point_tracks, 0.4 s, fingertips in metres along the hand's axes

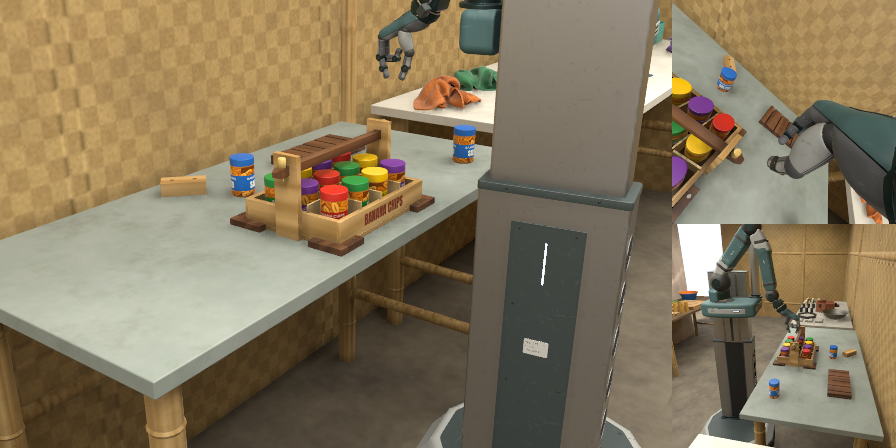R 127 -329 1657, -1 93 36, -80 -22 55, 12, tips 15 27 124, 15 66 125, 6 43 72. Base. Camera 572, -1 -93 -37
0: (395.4, 15.4, 1.614)
1: (399.4, 73.0, 1.648)
2: (386.8, 71.3, 1.666)
3 thumb: (0.015, 0.027, 0.124)
4 index: (0.015, 0.066, 0.125)
5 middle: (0.006, 0.043, 0.072)
base: (0.000, 0.000, 0.000)

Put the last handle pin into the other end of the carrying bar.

0: (397.3, 9.5, 1.618)
1: (402.6, 66.9, 1.654)
2: (389.9, 65.4, 1.672)
5 middle: (0.006, 0.043, 0.073)
